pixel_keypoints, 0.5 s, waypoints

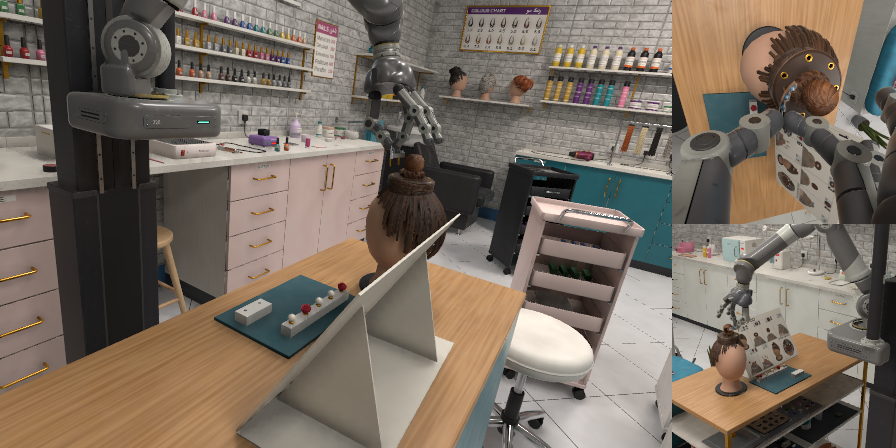R 130 -191 941, 10 98 16, 83 1 -55, 0, tips 0 -13 175, 30 95 176, 0 9 178, -30 95 176. Base. Camera 454, 11 -95 -30

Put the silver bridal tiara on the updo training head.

R554296504556377504564375504t500511495i500500500m500483492r500500500
